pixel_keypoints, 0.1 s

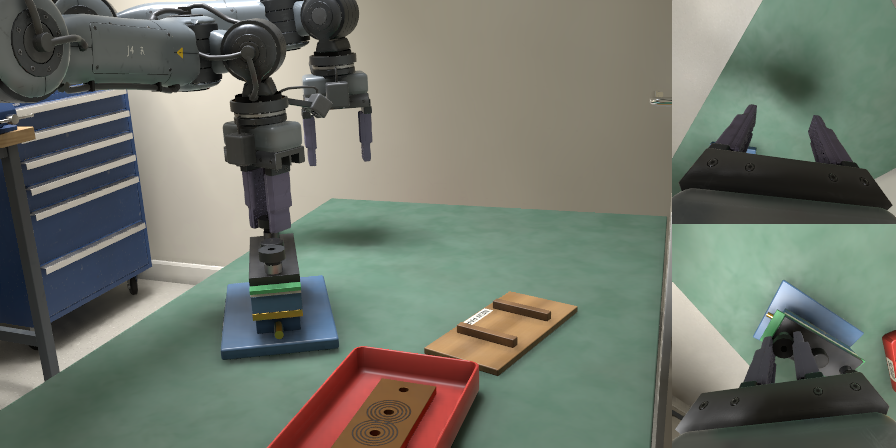R -83 -6 946, 6 96 29, 73 15 -66, 27. L 5 -107 1158, 6 95 30, 99 -9 8, 72. Base. Camera 1237, -6 -95 -29

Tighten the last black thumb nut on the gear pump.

R425350500430488492437493508 L497278500532391500472399500 B500500500
